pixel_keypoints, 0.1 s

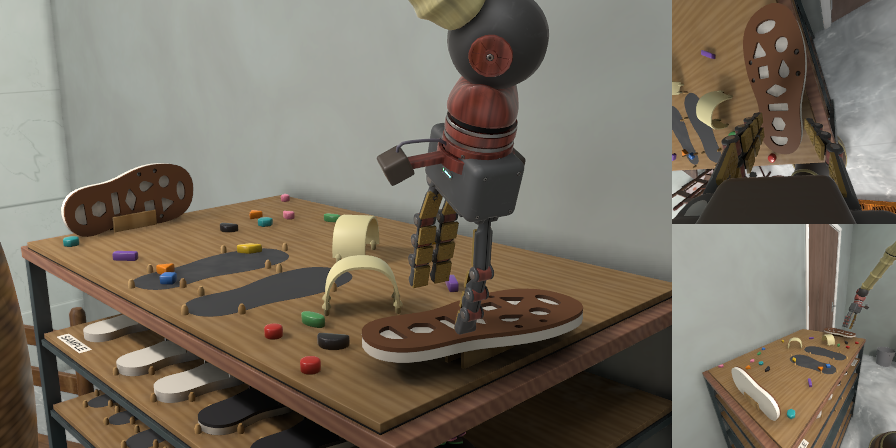R 117 70 805, -6 81 59, 36 57 -74, 67. Base. Camera 369, -3 -97 -24

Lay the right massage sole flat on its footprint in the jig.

R620438544581553541643638495
